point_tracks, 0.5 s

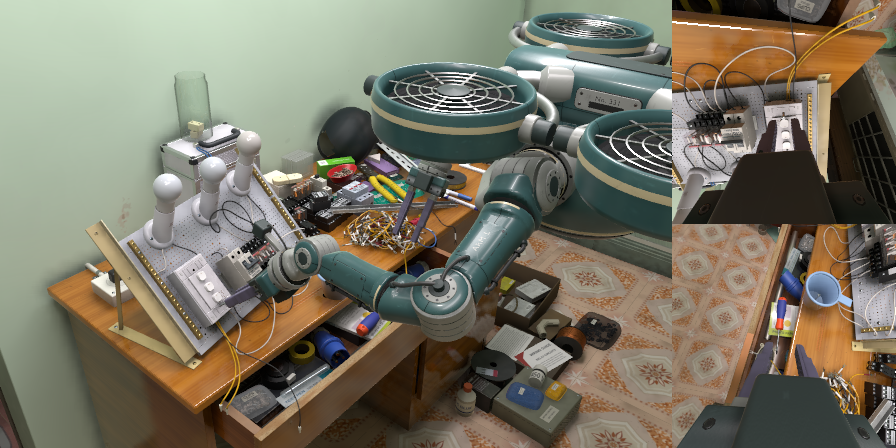R 151 19 1333, -37 92 12, -84 -39 38, 32. L -179 132 1120, -65 37 66, -50 44 -74, 20. Camera 909, 0 -86 -51
0: (426.9, 180.2, 1.319)
1: (416.1, 236.8, 1.323)
2: (394.6, 227.3, 1.343)
10: (275.3, 275.3, 1.040)
11: (229.1, 301.9, 1.105)
12: (242.9, 290.1, 1.135)

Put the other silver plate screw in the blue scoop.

0: (426.8, 180.1, 1.319)
1: (416.0, 236.8, 1.323)
2: (394.5, 227.2, 1.343)
10: (272.1, 276.8, 1.048)
11: (226.4, 303.3, 1.112)
12: (240.0, 291.6, 1.142)
